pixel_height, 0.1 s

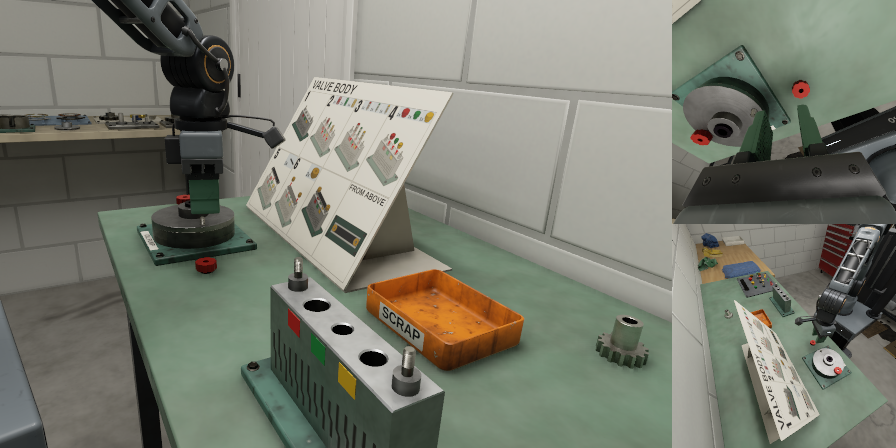R -180 198 655, 1 100 0, 24 -1 -97, 34. Camera 297, 1 33 95, 100 -4 0

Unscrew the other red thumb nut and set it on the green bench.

R202195100500553500500
